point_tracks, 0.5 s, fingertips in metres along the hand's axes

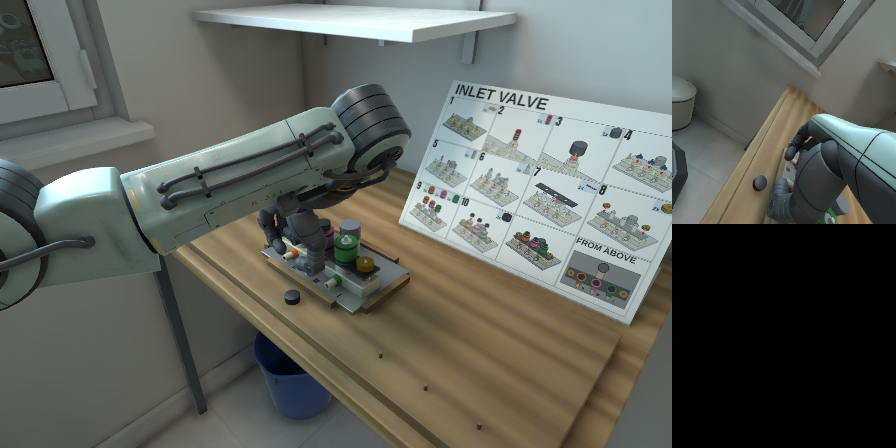R -63 55 613, 0 84 53, -66 -40 64, 18, tips 23 31 129, 23 82 131, 8 53 89, -13 48 79. Base. Camera 448, -2 -86 -52
0: (287.5, 187.6, 0.549)
1: (300.2, 265.9, 0.601)
2: (285.1, 254.2, 0.625)
3 thumb: (0.023, 0.031, 0.129)
4 index: (0.023, 0.082, 0.131)
5 middle: (0.008, 0.053, 0.089)
6 ring: (-0.013, 0.048, 0.079)
base: (0.000, 0.000, 0.000)

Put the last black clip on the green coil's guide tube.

0: (285.7, 207.5, 0.558)
1: (299.6, 282.0, 0.612)
2: (282.0, 271.5, 0.633)
3 thumb: (0.023, 0.030, 0.129)
6 ring: (-0.013, 0.049, 0.079)
